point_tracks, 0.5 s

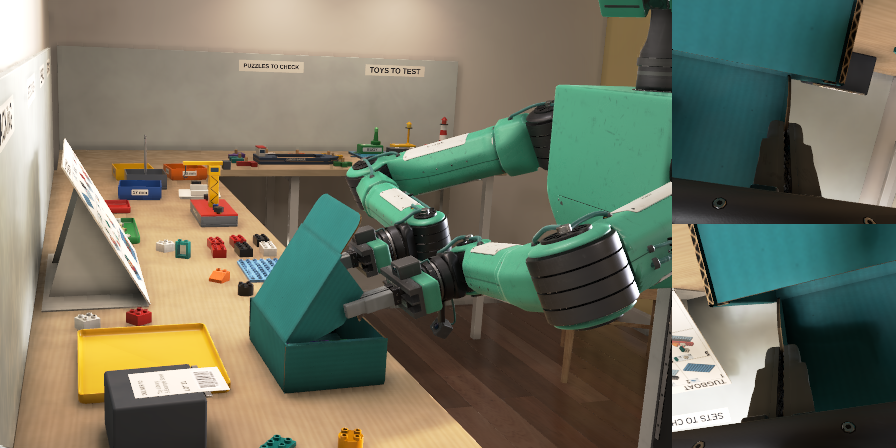R -36 77 1410, -94 27 -19, 24 17 -95, 2. L 22 123 1229, -92 27 -27, 34 24 -91, 2. Base. Camera 495, 4 -98 -21
0: (380.3, 249.0, 1.433)
1: (312.1, 267.2, 1.421)
2: (314.9, 270.2, 1.400)
10: (423.8, 282.8, 1.262)
11: (353.1, 309.3, 1.219)
12: (347.7, 304.3, 1.239)
base: (0.000, 0.000, 0.000)

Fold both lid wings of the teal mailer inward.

0: (379.8, 249.4, 1.432)
1: (311.5, 267.6, 1.419)
2: (314.2, 270.5, 1.399)
10: (423.9, 283.7, 1.261)
11: (354.7, 312.2, 1.213)
12: (346.1, 304.1, 1.246)
